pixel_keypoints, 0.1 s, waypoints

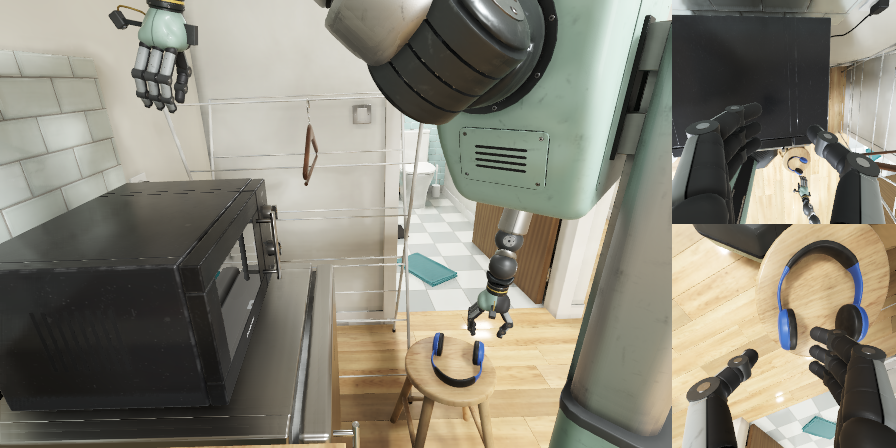R 478 336 1114, -3 92 40, -93 -17 33, 59, tips 0 -40 145, 23 38 147, 0 37 147, -23 37 147. L -317 -241 670, -18 86 48, 12 -46 88, 52, tips 0 36 145, 23 -34 147, 0 -34 147, -23 -34 147. Camera 1338, -4 -93 -38

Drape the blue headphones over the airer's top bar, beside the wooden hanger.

R655614504663666502633655505t500500500i500500500m500500500r500500500 L330204498345306502323315495t500500500i500500500m500500500
